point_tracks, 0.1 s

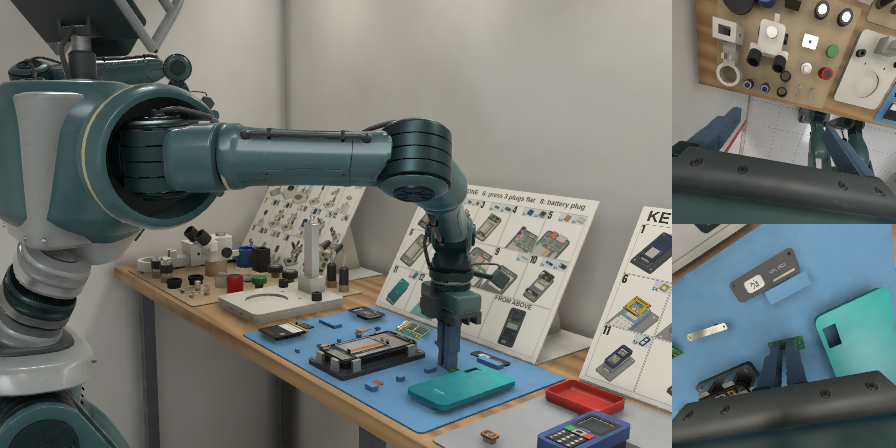R 183 221 1101, -1 99 16, 39 15 -91, 8. L -358 -144 1548, -1 99 17, 60 14 -79, 110. Base. Camera 415, 1 -99 -17
0: (449.5, 286.9, 1.082)
1: (442.2, 355.4, 1.114)
2: (451.4, 361.1, 1.089)
10: (177.4, 107.2, 1.528)
11: (191.4, 162.1, 1.497)
12: (167.8, 158.5, 1.600)
base: (0.000, 0.000, 0.000)

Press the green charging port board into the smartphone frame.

0: (445.8, 279.7, 1.079)
1: (438.6, 348.6, 1.111)
2: (447.4, 353.9, 1.087)
10: (177.7, 107.2, 1.528)
11: (191.7, 162.1, 1.497)
12: (168.0, 158.4, 1.600)
